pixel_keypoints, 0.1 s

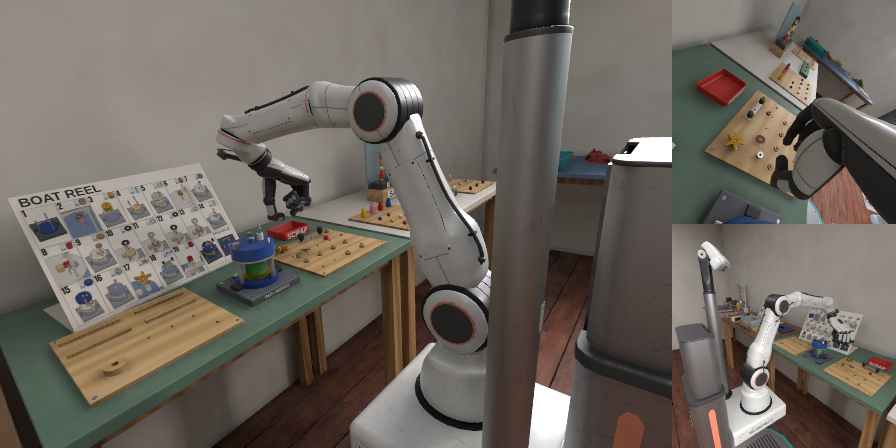R -137 -15 1053, 9 94 32, 68 -30 68, 10, tips 24 44 155, 25 89 157, 9 62 105, -14 57 94, -30 56 84. Base. Camera 426, -8 -95 -30

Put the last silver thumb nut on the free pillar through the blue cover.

R453450533454511531465506533t500500500i500500500m500500500r500500500l500500500 B500500500
